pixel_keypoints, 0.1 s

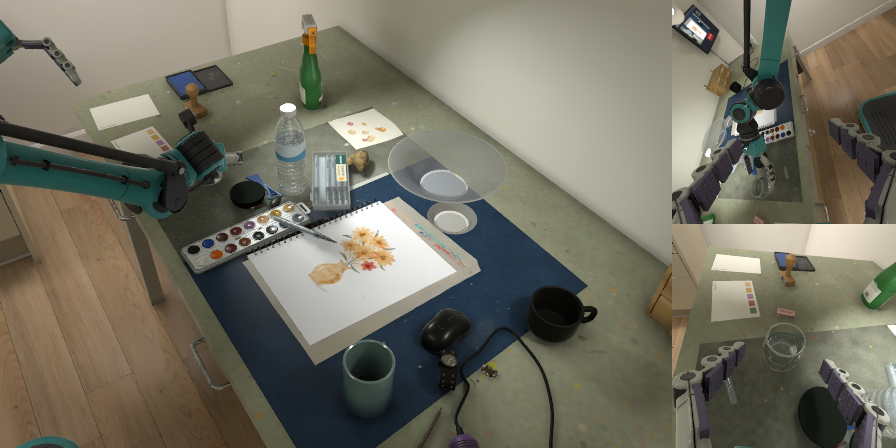R -265 -125 1300, -15 -5 99, 98 -13 14, 104. L -462 -184 1011, 66 74 10, -73 67 -15, 116. Camera 868, 0 -73 -69

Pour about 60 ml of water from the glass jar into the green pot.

R367405528341414526401405525 L159241500178368500245287500
